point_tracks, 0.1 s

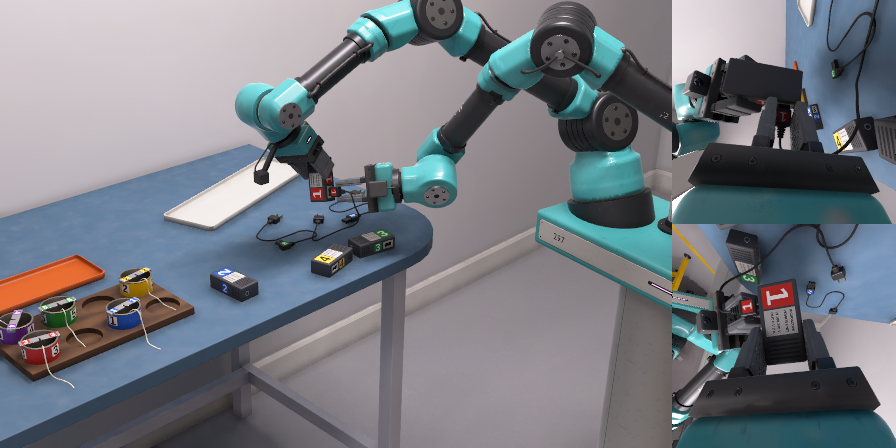R -40 -112 1954, 55 60 58, -72 -1 69, 45. L 15 -67 1949, -99 8 15, 10 99 10, 20. Camera 875, 0 -91 -41
0: (281.0, 128.9, 1.884)
1: (326.9, 167.2, 1.931)
2: (304.3, 168.2, 1.976)
10: (401.2, 184.6, 1.931)
11: (343.2, 199.6, 1.951)
12: (341.3, 180.1, 1.947)

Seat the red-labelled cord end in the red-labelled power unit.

0: (281.4, 128.9, 1.883)
1: (326.3, 166.7, 1.932)
2: (307.4, 168.2, 1.971)
10: (396.8, 185.3, 1.938)
11: (338.5, 195.2, 1.958)
12: (337.6, 185.4, 1.956)
